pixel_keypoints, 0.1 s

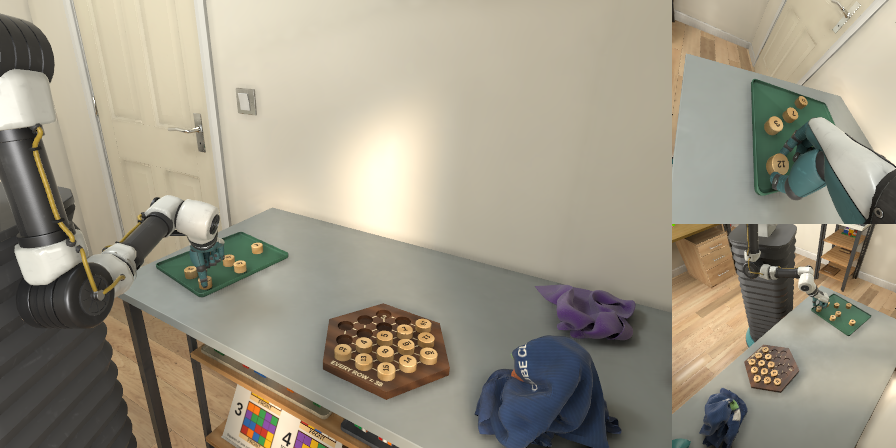R -323 131 1088, 1 92 40, -25 -39 89, 16, tips 15 24 124, 15 65 125, 7 44 72, -10 40 63, -21 40 57. Base. Camera 1359, -1 -92 -40

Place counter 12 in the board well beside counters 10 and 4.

R362512500368581506368575494t501514496i502488497m500500498r500500498l501501498 B500500500
